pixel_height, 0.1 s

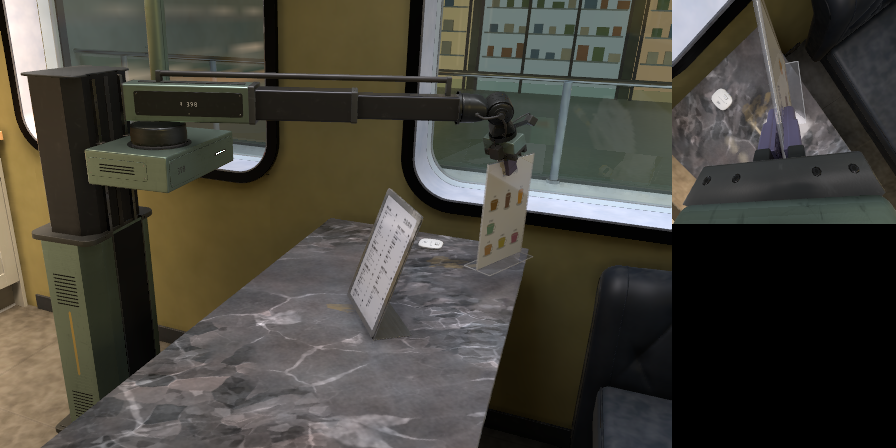R 473 399 1534, 33 90 28, 65 0 -76, 5. Base. Camera 725, 1 35 94, 100 -2 0

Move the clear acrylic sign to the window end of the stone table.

R507167327500500500495 B502527505
